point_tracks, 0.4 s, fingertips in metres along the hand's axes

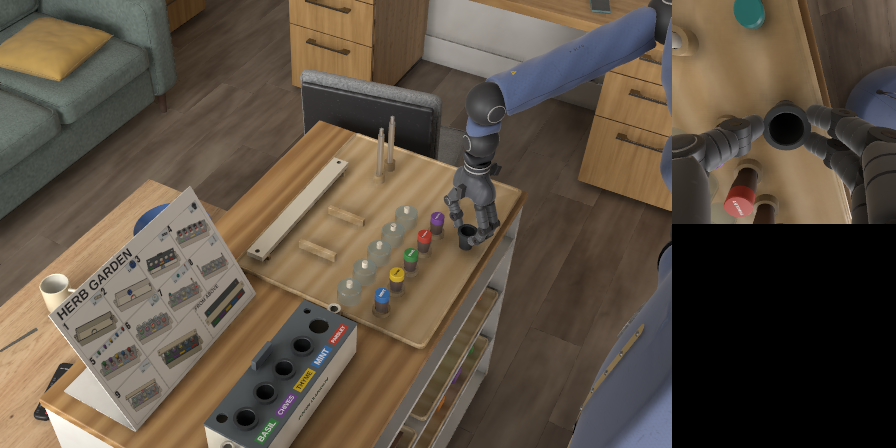R 314 10 1953, 0 73 68, 62 54 -57, 39, tips 0 -30 176, 15 30 178, -15 31 178. Base. Camera 1407, 0 -73 -68
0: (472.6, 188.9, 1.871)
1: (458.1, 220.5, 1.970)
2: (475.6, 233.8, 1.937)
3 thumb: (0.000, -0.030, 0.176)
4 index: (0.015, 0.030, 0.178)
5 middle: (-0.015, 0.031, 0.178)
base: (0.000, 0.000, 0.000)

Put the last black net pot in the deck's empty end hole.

0: (471.2, 181.0, 1.847)
1: (458.9, 215.2, 1.941)
2: (471.9, 224.9, 1.916)
3 thumb: (0.000, -0.021, 0.174)
4 index: (0.015, 0.023, 0.176)
5 middle: (-0.015, 0.023, 0.176)
